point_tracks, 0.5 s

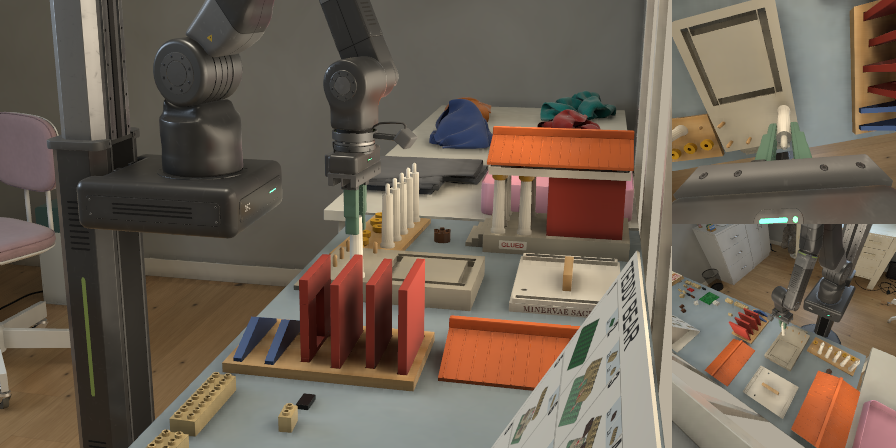R 31 1 1502, 2 97 26, -38 25 -89, 18. Base. Camera 521, -1 -96 -27
0: (353.8, 148.9, 1.471)
1: (358.8, 220.6, 1.520)
2: (350.1, 226.6, 1.485)
base: (0.000, 0.000, 0.000)

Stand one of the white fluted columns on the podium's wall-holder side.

0: (353.7, 149.1, 1.471)
1: (360.8, 219.4, 1.528)
2: (348.1, 228.2, 1.478)
